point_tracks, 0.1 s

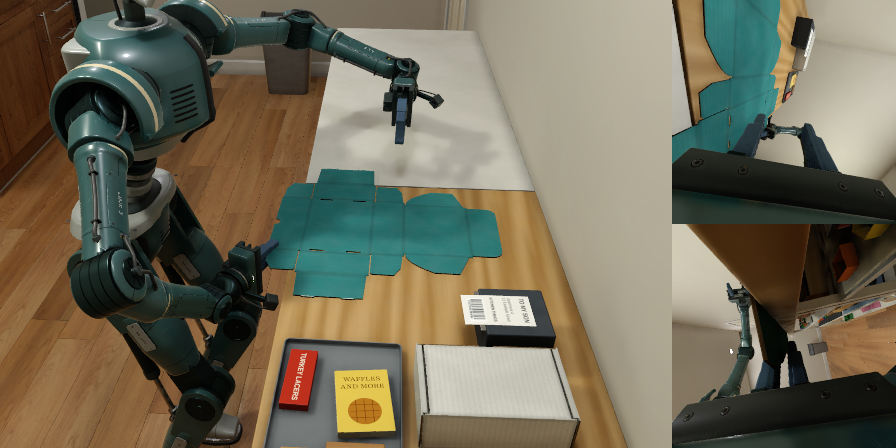R -133 51 1426, 47 -46 75, -1 85 53, 11. L 146 -215 1564, -12 75 -65, -2 -66 -76, 50. Base. Camera 1673, 0 -84 -54
0: (237.7, 277.7, 1.336)
1: (270.9, 241.5, 1.418)
2: (271.5, 253.8, 1.434)
10: (402.3, 95.3, 1.641)
11: (399.8, 116.7, 1.537)
12: (398.4, 140.0, 1.590)
base: (0.000, 0.000, 0.000)

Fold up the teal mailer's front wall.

0: (237.7, 277.7, 1.336)
1: (271.0, 243.7, 1.420)
2: (271.4, 251.7, 1.431)
10: (402.2, 95.3, 1.641)
11: (399.8, 116.7, 1.537)
12: (398.3, 140.0, 1.590)
